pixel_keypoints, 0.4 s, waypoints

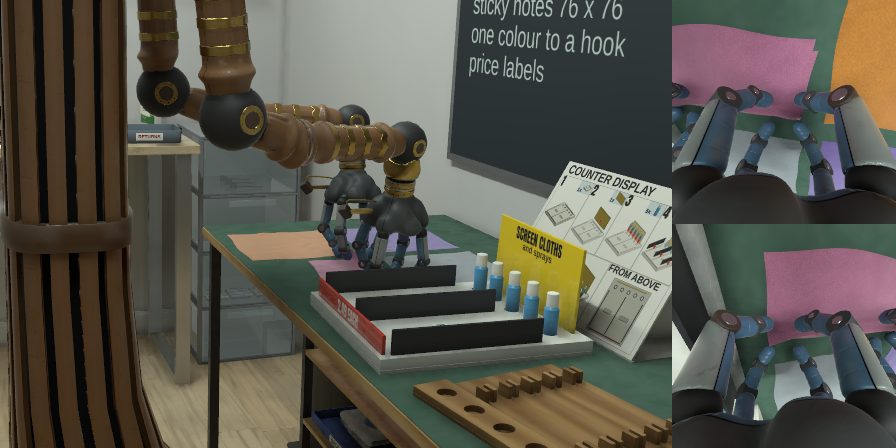R 105 103 1883, -10 92 38, 43 -31 85, 48, tips 0 -34 179, 34 0 178, 0 34 179, -35 0 179. L 40 59 2056, 2 100 6, -91 -1 41, 49, tips 0 34 179, 35 0 179, 0 -35 179, -35 0 179. Base. Camera 548, 4 -97 -23

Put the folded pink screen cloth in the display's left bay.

R557492501543583500557563503t500499500i502500500m500502499r499500500 L516458499502538499533539498t500500500i500500500m500500499r500500500 B500500500
